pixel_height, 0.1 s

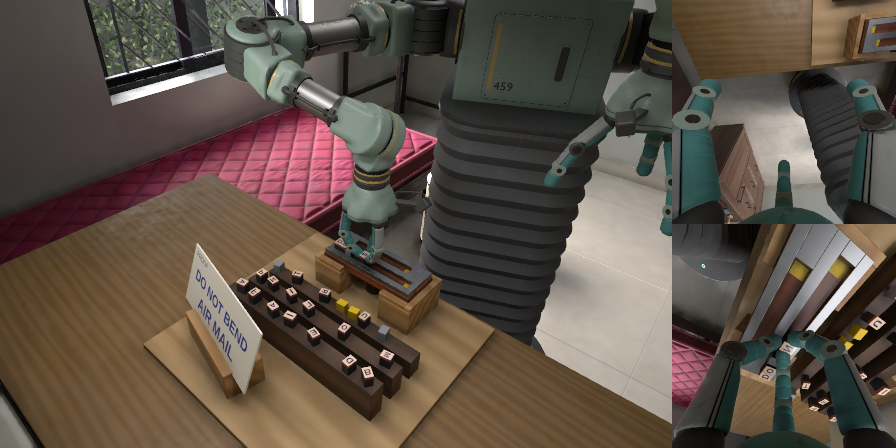R 59 548 686, -1 100 2, -65 0 -76, 11, tips 0 -12 147, 13 6 148, -12 6 148. L 367 315 526, 0 100 0, -95 0 30, 142, tips 0 82 147, 71 -41 147, -71 -41 147. Base. Camera 659, 0 58 82, 100 0 0

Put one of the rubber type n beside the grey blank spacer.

R366250111500500500489t500498500i498501499m501501499 L620187344
